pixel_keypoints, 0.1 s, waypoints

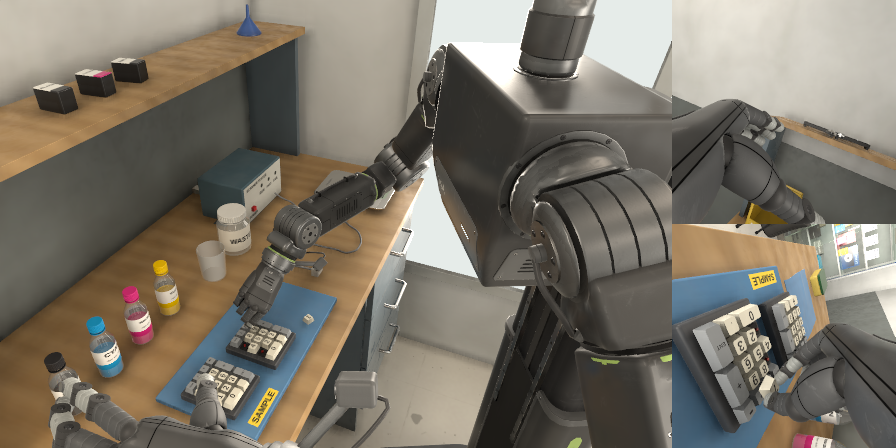R -166 182 902, -50 66 56, -18 55 -81, 4, tips 13 28 105, 14 51 106, 6 37 60, -8 34 53, -18 33 48. L -146 125 355, -57 -24 79, 79 12 61, 81, tips 13 10 103, 18 -89 104, 3 -89 105, -11 -90 102, -24 -88 86. Base. Camera 732, 3 -82 -57

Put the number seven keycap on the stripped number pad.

R433618456411661467406671472t500503499i500497499m500500501r500500500l500500501 L360887500371737500234756500 B500500500
